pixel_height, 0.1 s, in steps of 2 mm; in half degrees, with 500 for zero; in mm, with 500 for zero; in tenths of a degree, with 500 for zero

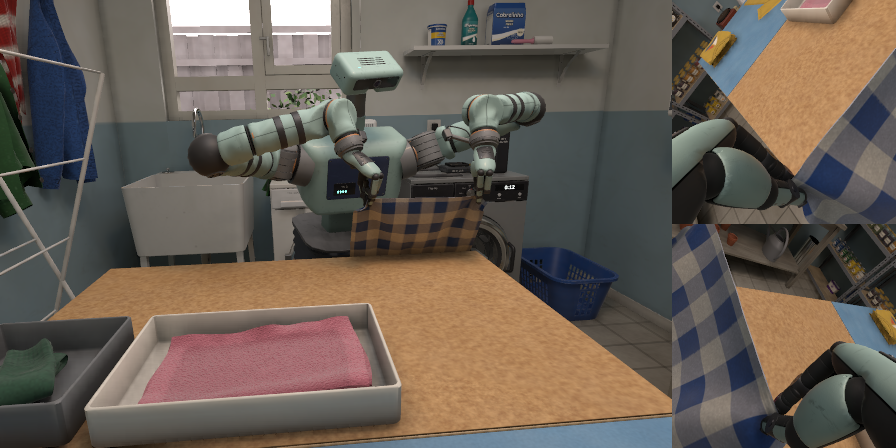R 69 187 895, -1 99 12, 62 10 -78, 0, tips 12 31 104, 15 38 104, 5 38 53. L 317 187 918, -1 99 13, 6 -13 99, 0, tips 12 -35 106, 14 -46 106, 5 -38 53. Base. Camera 1161, -1 25 97, 100 2 0

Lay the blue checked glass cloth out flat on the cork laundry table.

R371215475499500500500t504522491i505478486m500500500 L483210475497500500500t504470486i506529485m500500500 B500500500
